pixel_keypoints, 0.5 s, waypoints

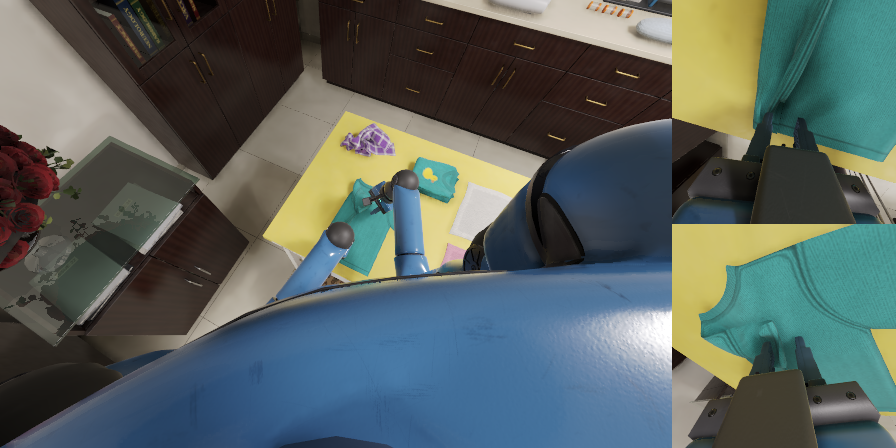R 131 -64 921, -31 25 92, 54 84 -5, 32. L -18 88 859, -13 26 96, 89 46 -1, 32. Base. Camera 1667, 0 -40 -91

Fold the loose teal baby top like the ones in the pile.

R554461478536472484545490479 L501525488508545483493535491 B500500500
